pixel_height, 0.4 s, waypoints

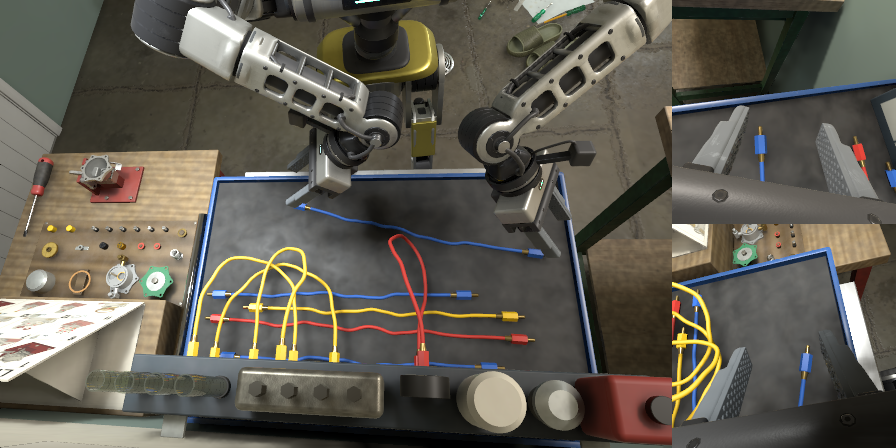R -148 631 335, -71 70 -5, -2 6 100, 60. L 257 633 229, 57 72 -39, -44 -13 -89, 60. Base. Camera 748, -11 92 38, 99 12 0

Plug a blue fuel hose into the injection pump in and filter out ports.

R299194063507531505500 L544241061510477486500 B500500500
